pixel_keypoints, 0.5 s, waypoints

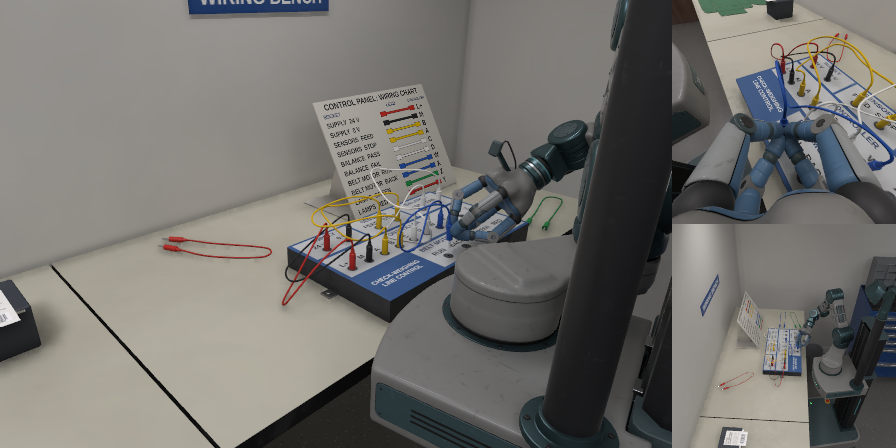R 227 12 959, -80 60 6, 21 19 96, 4, tips 0 -13 155, 13 0 155, 0 9 153, -8 0 153. Base. Camera 1317, 0 -91 -41

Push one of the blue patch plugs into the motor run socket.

R672451501620508505620511499t500508496i486500492m500489494r510500494 B501500500
